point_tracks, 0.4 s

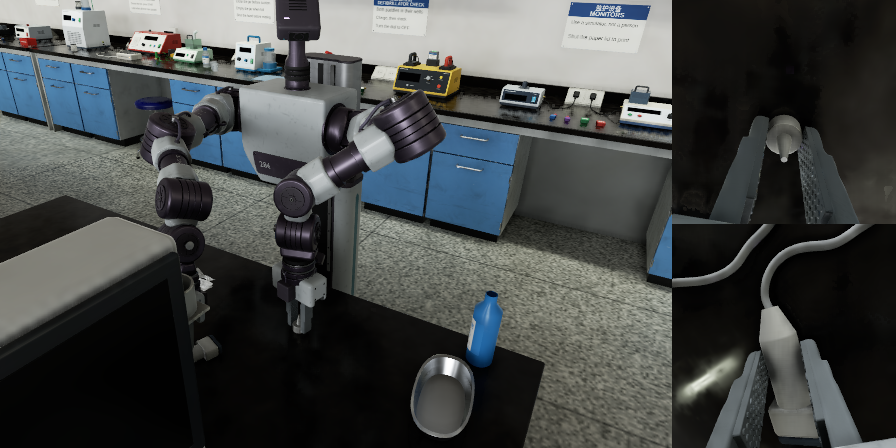R -286 256 900, -2 99 14, -62 -12 77, 29. L -76 215 1002, -2 89 45, 75 32 -58, 27. Camera 653, 3 -89 -45
0: (180.1, 298.1, 0.883)
1: (186.6, 365.0, 0.881)
2: (176.8, 356.0, 0.919)
10: (297.9, 277.9, 0.947)
11: (306.6, 331.5, 0.988)
12: (290.7, 321.5, 1.015)

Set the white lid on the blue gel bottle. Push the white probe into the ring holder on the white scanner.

0: (178.7, 280.4, 0.874)
1: (181.0, 346.8, 0.875)
2: (176.4, 344.0, 0.890)
10: (313.2, 261.9, 0.922)
11: (316.5, 314.7, 0.971)
12: (309.3, 310.4, 0.982)
